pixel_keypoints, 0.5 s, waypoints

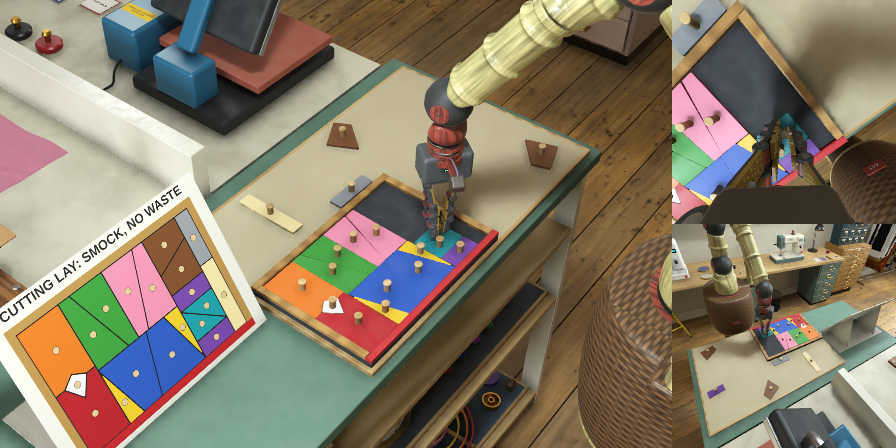R 189 -3 1871, 1 72 70, 97 -17 16, 12. Base. Camera 1354, -1 -72 -69

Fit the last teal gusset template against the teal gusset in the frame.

R605423500590500500613494501 B500500500
